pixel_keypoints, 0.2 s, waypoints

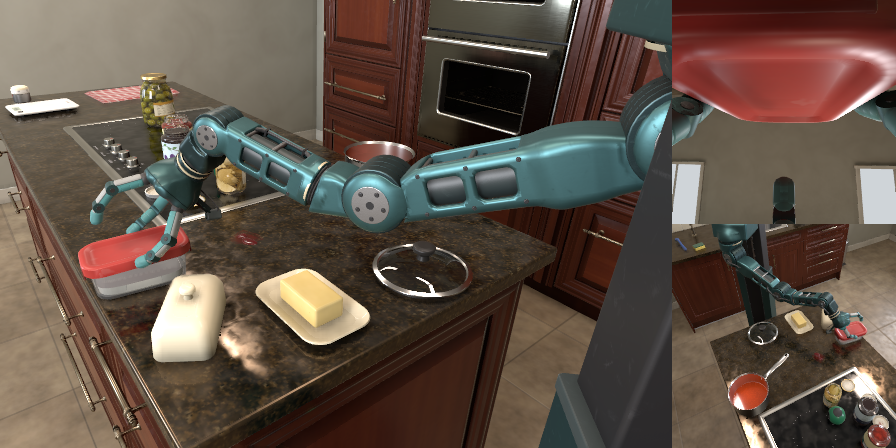R -348 15 791, -71 70 -4, 14 8 -99, 98, tips 0 -63 152, 54 31 152, -40 23 152. Camera 478, 2 -89 -46

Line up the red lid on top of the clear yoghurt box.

R341441502297511496278521511t500506500i493494500m495503500
